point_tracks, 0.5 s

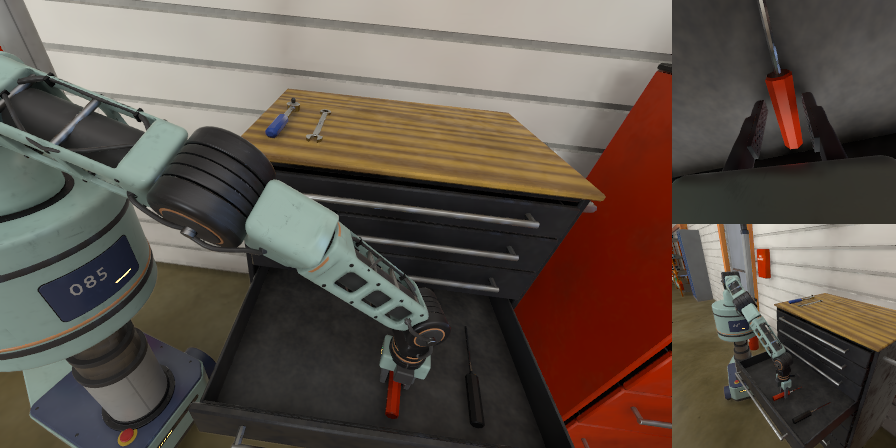R 124 339 642, -8 79 60, 97 21 -15, 39. Camera 658, 8 -79 -60
0: (405.5, 351.7, 0.569)
1: (379.4, 377.6, 0.646)
2: (406.9, 385.6, 0.637)

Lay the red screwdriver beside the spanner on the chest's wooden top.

0: (404.4, 354.1, 0.574)
1: (387.8, 382.1, 0.648)
2: (397.0, 384.8, 0.645)
